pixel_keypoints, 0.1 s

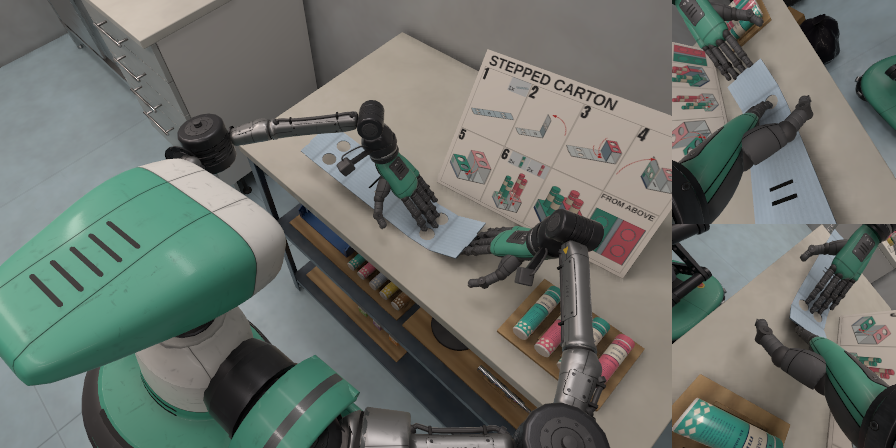R 336 103 938, 25 66 71, -65 -42 63, 61, tips 92 72 72, 26 144 97, 3 151 105, -18 143 99, -39 124 84. L 116 -46 1069, -12 41 90, -79 -59 16, 63, tips 90 -73 73, 26 -143 96, 5 -158 96, -18 -147 96, -39 -125 83. Base. Camera 878, -10 -56 -82

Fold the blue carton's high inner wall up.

R664505496686582490647552496t501499501i501505493m502506493r501504496l500500499 L566434507539457504562485509t501500498i500499500m499513514r500500499l500500500 B500500500
